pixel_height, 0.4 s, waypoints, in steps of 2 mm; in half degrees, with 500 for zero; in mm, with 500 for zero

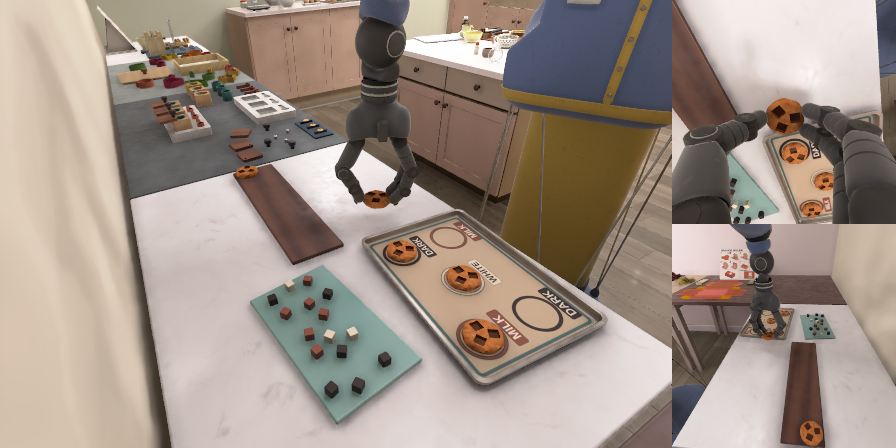R 61 364 617, -1 100 0, 100 1 9, 43, tips 0 -33 176, 15 32 178, -15 32 178. Camera 1219, -3 58 82, 100 5 0

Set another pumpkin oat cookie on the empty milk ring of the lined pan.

R429201426500526499485t500508498i500494499m500493499
